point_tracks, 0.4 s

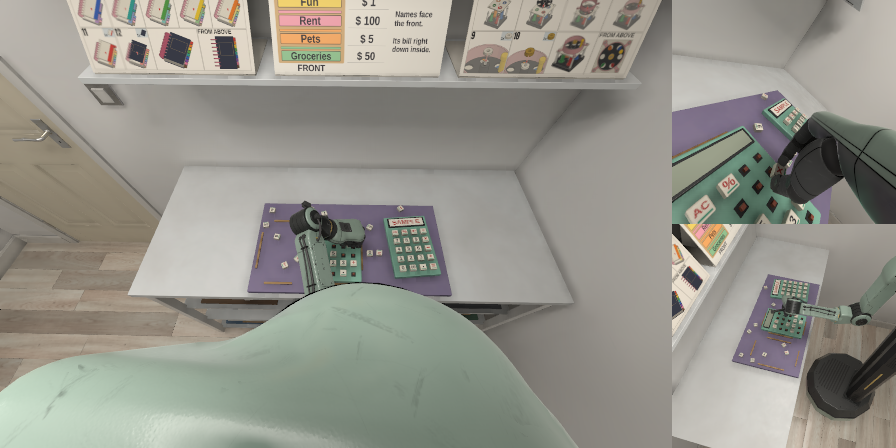R 49 63 929, 8 51 86, 96 -26 7, 8, tips 19 37 149, 22 73 150, 9 54 76, -14 52 67. Base. Camera 1754, 0 -53 -85
0: (347.6, 223.7, 0.826)
1: (345.0, 241.8, 0.928)
2: (352.4, 239.7, 0.930)
3: (0.019, 0.037, 0.149)
4: (0.022, 0.073, 0.150)
5: (0.009, 0.054, 0.076)
6: (-0.014, 0.052, 0.067)
base: (0.000, 0.000, 0.000)

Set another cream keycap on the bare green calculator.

0: (351.2, 223.4, 0.839)
1: (349.5, 241.1, 0.941)
2: (355.1, 241.1, 0.940)
3: (0.022, 0.049, 0.146)
4: (0.023, 0.062, 0.147)
5: (0.009, 0.053, 0.077)
